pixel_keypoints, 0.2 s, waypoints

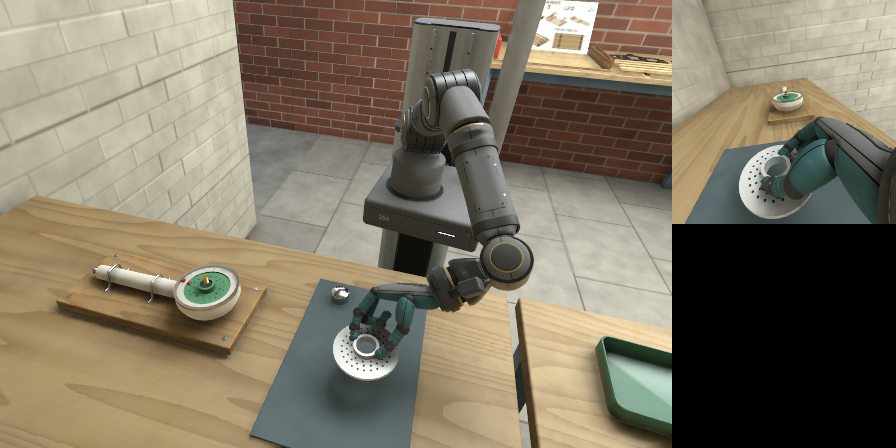R 43 163 543, -53 84 -14, -76 -40 51, 20, tips 13 16 104, 12 59 106, 5 38 54. Base. Camera 518, 3 -81 -59

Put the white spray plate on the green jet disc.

R546534508519654503503643484t501508499i501493499m500500500
